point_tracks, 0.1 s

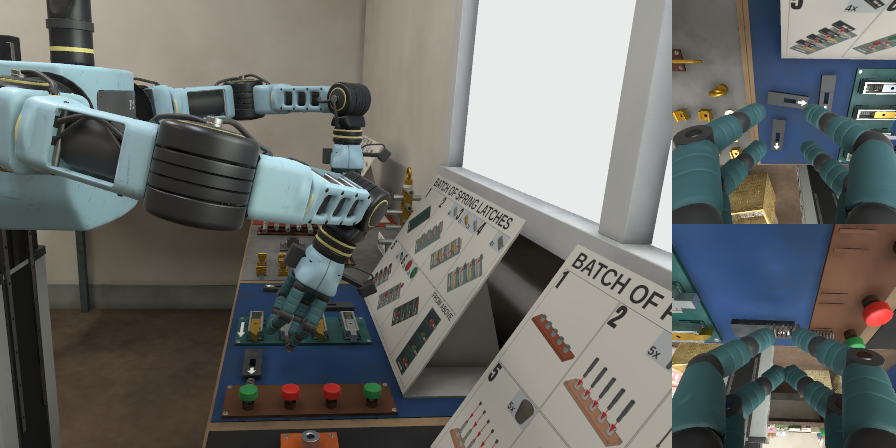R -77 156 792, -50 85 17, 13 27 -95, 12, tips 19 -15 130, 19 14 130, -19 6 130, -19 -6 130. L 17 -34 1115, -4 97 23, 10 24 -97, 30, tips 18 23 131, 19 -23 131, -19 -23 131, -19 23 131. Base. Camera 419, 4 -97 -24
0: (323.3, 260.0, 0.772)
1: (283.1, 322.8, 0.808)
2: (284.0, 332.8, 0.777)
3: (0.019, -0.015, 0.130)
4: (0.019, 0.014, 0.130)
5: (-0.019, 0.006, 0.130)
6: (-0.019, -0.006, 0.130)
10: (345.8, 149.1, 1.087)
11: (344.6, 209.2, 1.091)
12: (341.8, 204.2, 1.139)
13: (0.018, 0.023, 0.131)
14: (0.019, -0.023, 0.131)
15: (-0.019, -0.023, 0.131)
16: (-0.019, 0.023, 0.131)
base: (0.000, 0.000, 0.000)

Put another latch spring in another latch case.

0: (309.9, 240.9, 0.821)
1: (281.7, 303.9, 0.860)
2: (281.9, 309.8, 0.842)
3: (0.019, -0.013, 0.129)
4: (0.019, 0.010, 0.128)
5: (-0.019, 0.001, 0.128)
6: (-0.019, -0.001, 0.128)
15: (-0.019, -0.024, 0.131)
16: (-0.019, 0.023, 0.132)
